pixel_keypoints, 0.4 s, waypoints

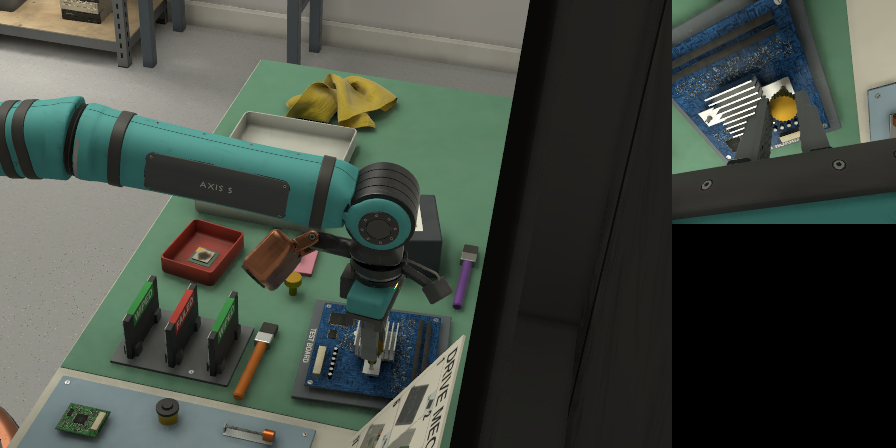R 49 157 1422, -3 80 61, -33 56 -76, 23. Camera 1056, 3 -80 -60

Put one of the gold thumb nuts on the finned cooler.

R541574502538671496534686509
